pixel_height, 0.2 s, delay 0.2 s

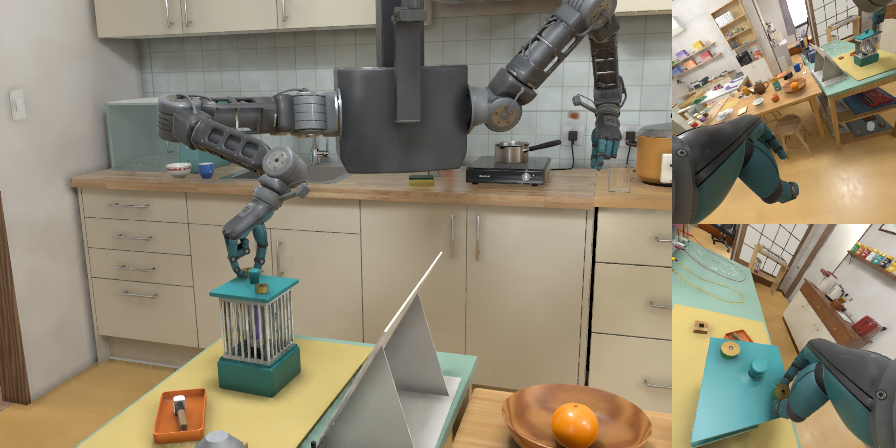R -192 414 1359, 1 100 0, -86 1 -50, 11, tips 15 29 124, 15 64 125, 7 45 63, -11 43 56. L 706 313 1916, -17 98 1, 9 0 100, 23, tips 15 -20 124, 15 -73 125, 7 -43 74, -10 -40 66. Base. Camera 644, -1 23 97, 100 3 0

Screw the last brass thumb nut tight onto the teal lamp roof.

R248269229501610501489t502514497i502487496m500500500r500500500 L596163332500500500501t500500500i500500499m500500500r499500500
